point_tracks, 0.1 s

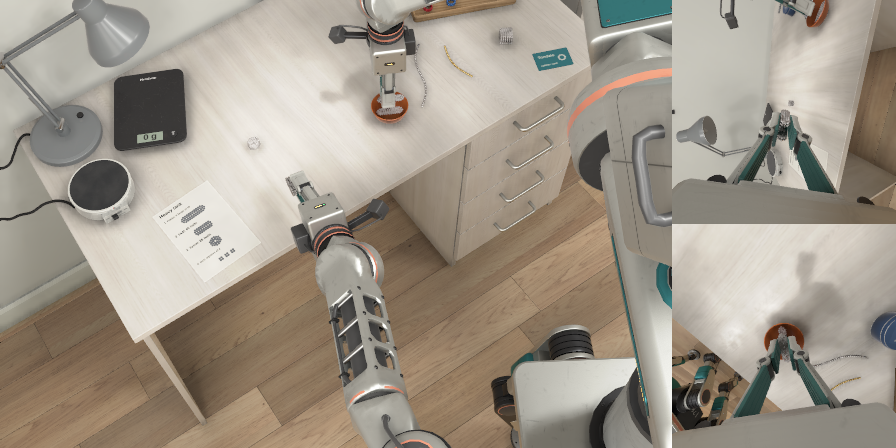R 99 -249 1650, 7 49 87, -10 -86 50, 15. L -59 -64 1448, -30 -51 81, 21 79 58, 15. Camera 1372, -6 -49 -87
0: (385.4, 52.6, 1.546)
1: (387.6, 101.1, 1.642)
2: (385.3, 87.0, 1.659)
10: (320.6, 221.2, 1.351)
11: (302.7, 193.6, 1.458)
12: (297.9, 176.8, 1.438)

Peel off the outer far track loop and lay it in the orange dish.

0: (385.7, 55.2, 1.552)
1: (387.2, 100.4, 1.651)
2: (385.8, 92.2, 1.661)
10: (320.3, 221.2, 1.351)
11: (301.4, 190.2, 1.454)
12: (298.6, 180.5, 1.442)
